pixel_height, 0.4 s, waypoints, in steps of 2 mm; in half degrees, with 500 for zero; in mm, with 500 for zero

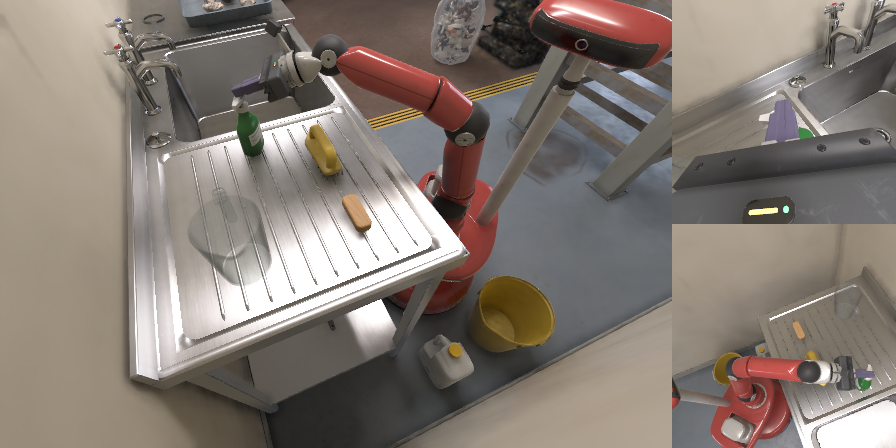R -232 387 653, -95 31 -2, -2 1 100, 0. Camera 1446, -2 81 58, 100 3 0

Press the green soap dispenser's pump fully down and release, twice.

R236090530501500492501
